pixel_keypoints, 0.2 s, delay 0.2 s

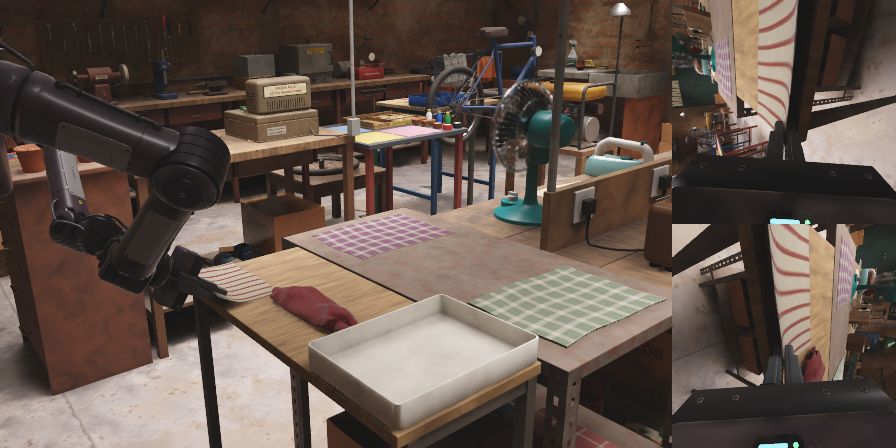R -233 138 1256, 68 38 63, 44 -90 7, 3. L -323 104 1377, 68 38 62, -44 90 -7, 3. Base. Camera 526, -3 -95 -30

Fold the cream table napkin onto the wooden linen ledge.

R333568500379612499389581500 L304537500348578499358550500 B500500500
